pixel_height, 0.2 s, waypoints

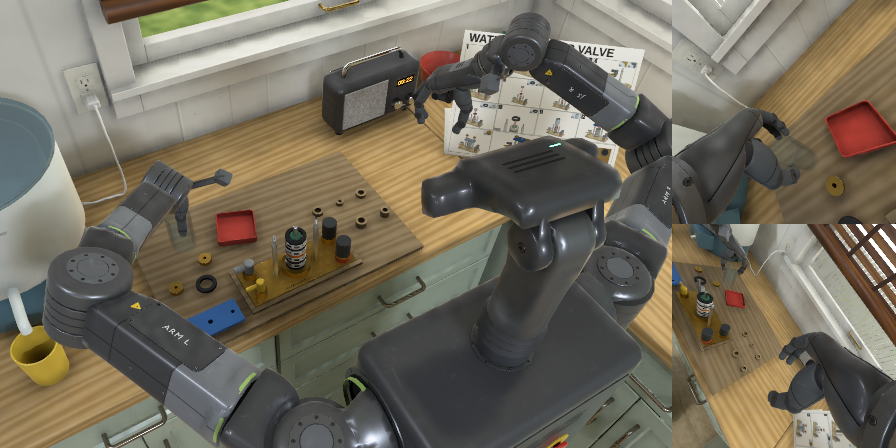R 227 692 865, 1 100 1, -88 0 48, 52, tips 15 13 124, 24 80 125, 6 81 125, -10 40 66, -22 39 60. L -278 900 785, 0 100 0, 37 0 -93, 53, tips 15 -13 124, 24 -80 125, 7 -82 126, -10 -43 57, -22 -41 51. Base. Camera 994, 3 75 66, 100 -5 0

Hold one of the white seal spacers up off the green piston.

R439120302t500500500i500499500m500500500r500500500l500500500 L178217094500500500505t500503500i500497500m500498500r500502507l501502505 B500500500
